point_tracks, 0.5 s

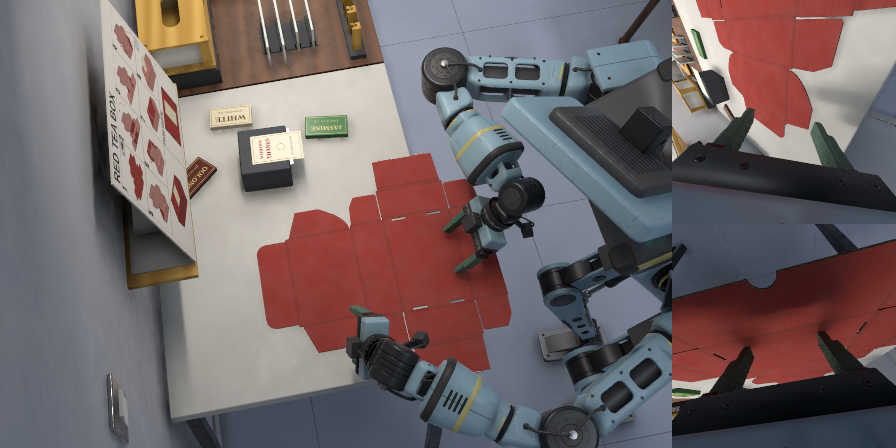R 254 51 1866, -54 51 67, 17 85 -50, 89. L 38 210 1706, -30 -16 94, -4 99 15, 79. Base. Camera 2468, -5 -51 -86
0: (491.3, 218.3, 1.785)
1: (448.2, 225.4, 1.894)
2: (460.5, 269.7, 1.839)
10: (375.6, 349.3, 1.593)
11: (353.3, 355.9, 1.714)
12: (355.4, 306.4, 1.699)
base: (0.000, 0.000, 0.000)

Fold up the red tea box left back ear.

0: (490.6, 222.1, 1.796)
1: (447.7, 229.1, 1.905)
2: (460.1, 273.2, 1.849)
10: (346.5, 363.4, 1.599)
11: (330.7, 353.0, 1.725)
12: (334.5, 308.2, 1.688)
